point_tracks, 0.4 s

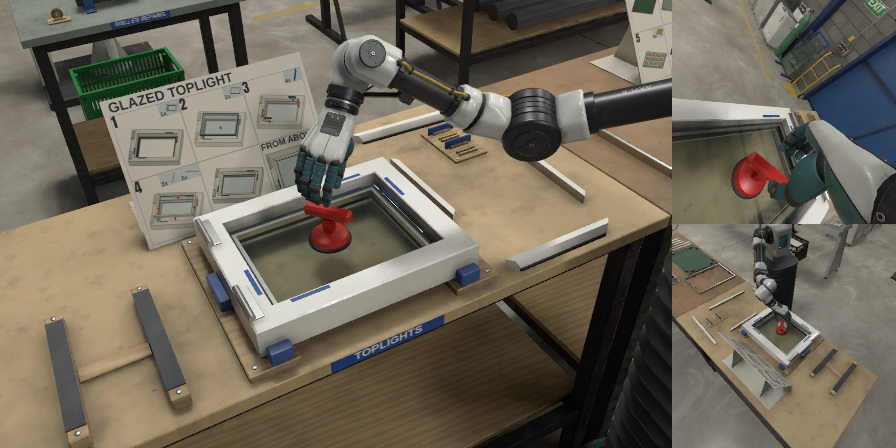R -9 -58 1130, -10 79 60, -35 53 -77, 45, tips 15 16 124, 21 77 125, 4 77 125, -12 78 122, -28 80 109. Base. Camera 1697, -6 -79 -61
0: (336.4, 128.9, 1.059)
1: (336.2, 180.5, 1.156)
2: (322.7, 199.1, 1.105)
3: (0.015, 0.016, 0.124)
4: (0.021, 0.077, 0.125)
5: (0.004, 0.077, 0.125)
6: (-0.012, 0.078, 0.122)
7: (-0.028, 0.080, 0.109)
base: (0.000, 0.000, 0.000)

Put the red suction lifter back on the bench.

0: (336.5, 144.6, 1.076)
1: (335.7, 195.0, 1.171)
2: (323.7, 212.0, 1.126)
3: (0.016, 0.024, 0.123)
4: (0.021, 0.072, 0.125)
5: (0.004, 0.074, 0.125)
6: (-0.012, 0.071, 0.122)
7: (-0.028, 0.073, 0.109)
